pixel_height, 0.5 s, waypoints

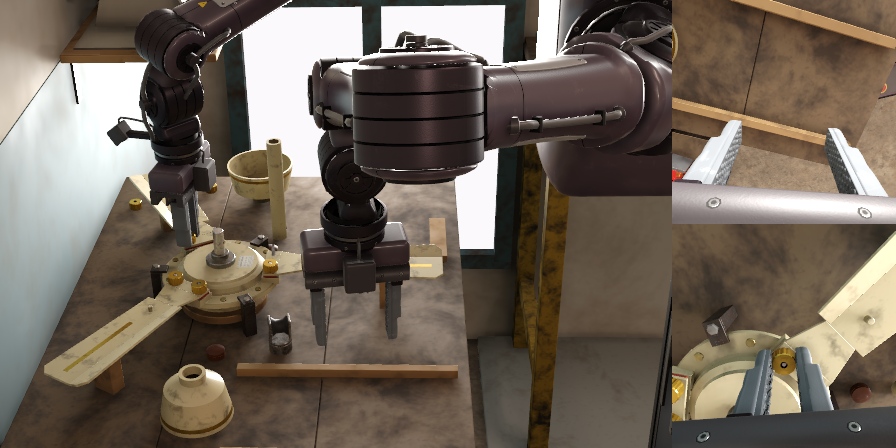R -231 783 1328, 0 100 0, 25 0 97, 18. L 0 719 1000, 0 100 1, 99 0 12, 67. Base. Camera 861, -2 50 86, 100 3 0

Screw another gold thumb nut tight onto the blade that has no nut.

R187232078500618500491 L356328142 B500500500
